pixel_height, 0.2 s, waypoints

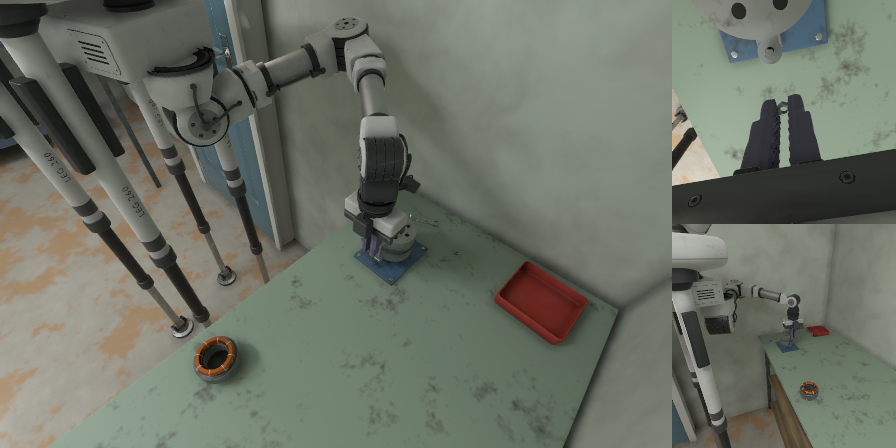R 77 511 402, 1 100 0, 73 -1 -68, 9. Base. Camera 624, 1 74 68, 100 -1 0

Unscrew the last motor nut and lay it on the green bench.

R355267083501587500497 B500500500
